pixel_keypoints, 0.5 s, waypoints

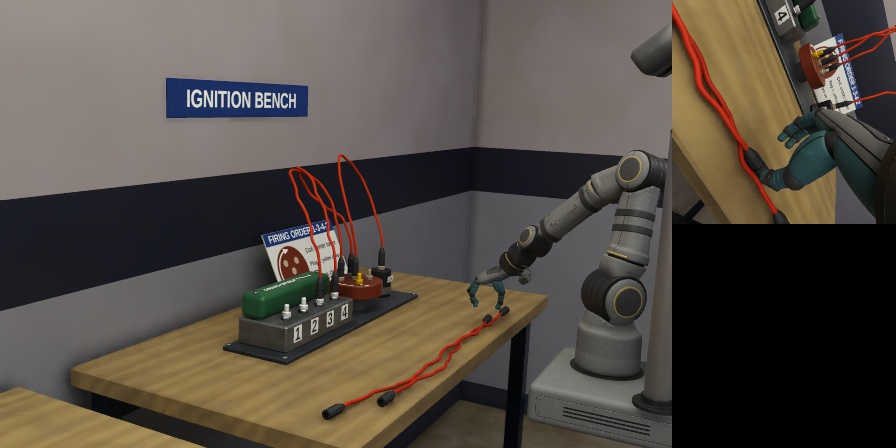R 382 202 1918, 4 90 44, -93 -12 34, 43, tips 13 12 104, 18 67 105, 3 67 105. Base. Camera 556, 3 -99 -16

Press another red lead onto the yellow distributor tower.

R645574508651636510635632507t501515499i499489499m501492499 B500500500
